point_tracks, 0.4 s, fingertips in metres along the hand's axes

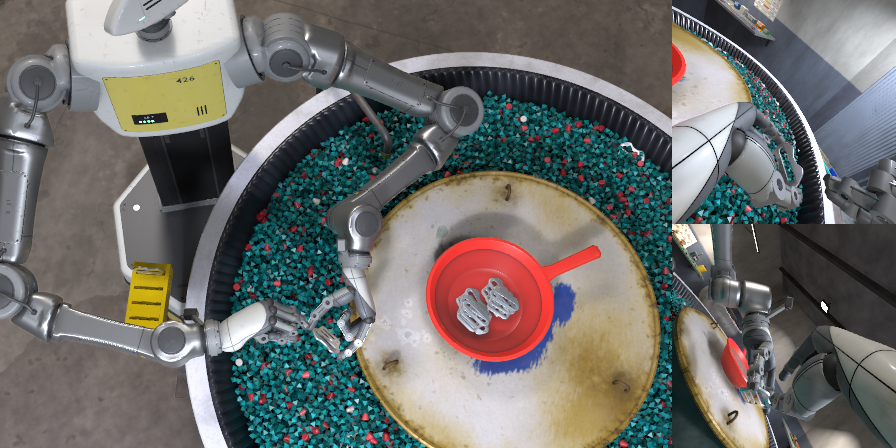R -74 201 1612, 77 34 54, 60 -67 -43, 9, tips 16 32 134, 17 69 136, 7 47 80, -11 43 71. L -16 221 1648, -67 73 10, -74 -68 3, 44, tips 12 -10 134, 17 -92 136, 7 -48 70, -11 -46 62. Base. Camera 1885, 5 -37 -93
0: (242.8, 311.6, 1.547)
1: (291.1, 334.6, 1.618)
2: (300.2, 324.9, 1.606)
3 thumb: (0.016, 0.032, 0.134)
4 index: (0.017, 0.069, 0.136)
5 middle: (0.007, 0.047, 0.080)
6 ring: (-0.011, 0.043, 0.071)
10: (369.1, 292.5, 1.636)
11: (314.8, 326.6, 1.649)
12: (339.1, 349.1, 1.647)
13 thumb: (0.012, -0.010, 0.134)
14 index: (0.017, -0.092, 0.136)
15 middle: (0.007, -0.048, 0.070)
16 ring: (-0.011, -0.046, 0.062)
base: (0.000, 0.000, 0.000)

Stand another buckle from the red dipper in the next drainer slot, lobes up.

0: (245.6, 312.9, 1.549)
1: (293.5, 335.6, 1.621)
2: (302.5, 326.1, 1.609)
4 index: (0.017, 0.068, 0.136)
5 middle: (0.007, 0.046, 0.079)
10: (369.1, 292.5, 1.636)
11: (317.7, 329.3, 1.649)
12: (336.2, 346.4, 1.647)
13 thumb: (0.012, -0.016, 0.134)
14 index: (0.016, -0.086, 0.136)
15 middle: (0.007, -0.047, 0.070)
